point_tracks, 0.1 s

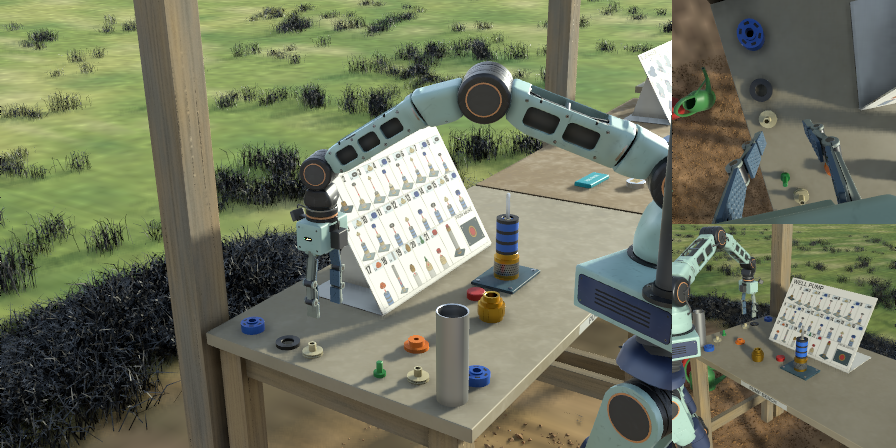R -23 156 1721, 3 93 36, 58 -31 75, 66. Base. Camera 1656, -4 -94 -35
0: (322.0, 245.3, 1.677)
1: (311.3, 307.6, 1.688)
2: (336.1, 291.6, 1.753)
base: (0.000, 0.000, 0.000)

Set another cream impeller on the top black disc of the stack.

0: (311.3, 260.2, 1.670)
1: (300.8, 322.7, 1.680)
2: (326.4, 306.3, 1.745)
